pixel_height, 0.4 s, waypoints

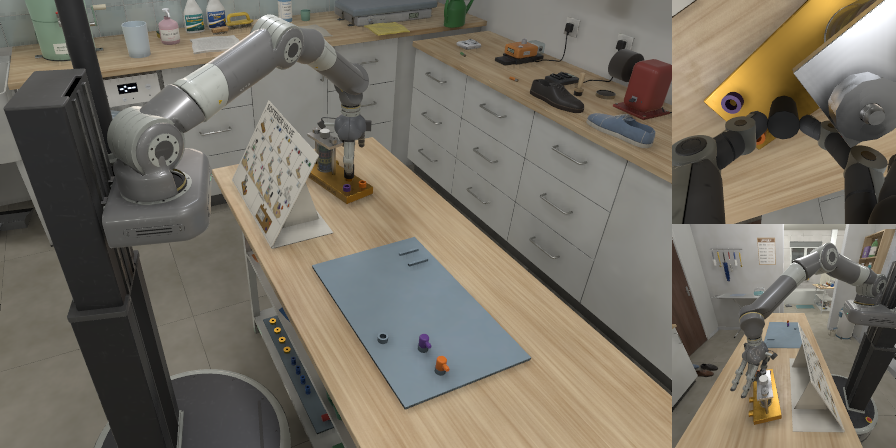R 43 847 1580, 0 100 0, 10 0 99, 31, tips 0 -29 176, 30 124 158, 0 26 178, -30 124 157. Base. Camera 936, 0 57 82, 100 0 0

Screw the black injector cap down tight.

R349163090500520500483t500507497i500490507m500486495r500490509 B500500500
